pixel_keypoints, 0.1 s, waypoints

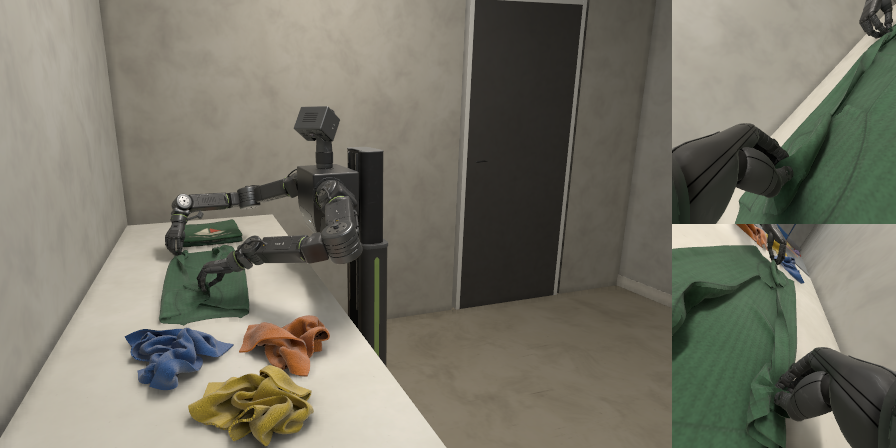R -622 112 1858, 2 97 24, -6 24 -97, 0, tips 13 40 102, 18 52 106, 1 51 106, -11 42 103, -23 44 92. L -396 195 1440, -39 89 23, 92 38 7, 0, tips 13 -41 101, 17 -52 106, 3 -49 105, -11 -43 102, -23 -44 92. Base. Camera 1372, -2 -97 -24

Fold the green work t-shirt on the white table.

R341497500t506530479i499474488m503486493r500499500l500501500 L385542500t505472481i499527487m500511494r500500501l500500500 B500500500
